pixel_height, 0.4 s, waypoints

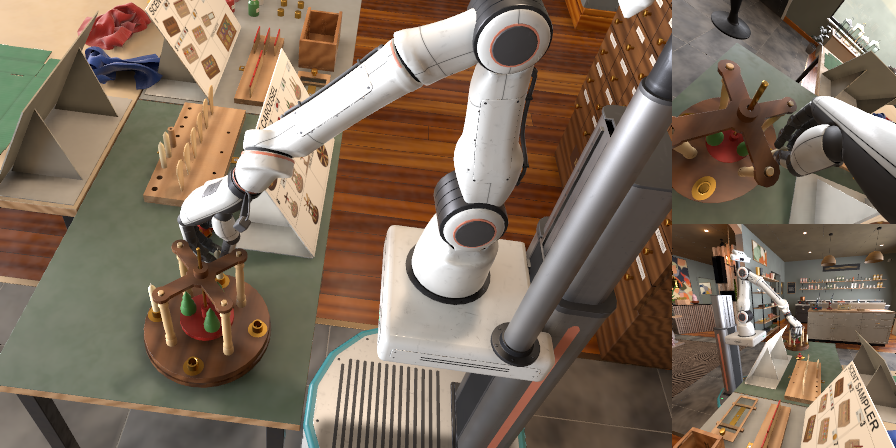R -151 930 747, 14 99 -3, -96 15 24, 1, tips 23 57 176, 32 80 175, 6 79 173, -14 57 94, -30 56 85. Base. Camera 1059, 6 74 67, 100 -9 0

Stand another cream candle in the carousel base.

R218257124500500500499t499509497i499496499m500495498r500500500l500500499 B500500500
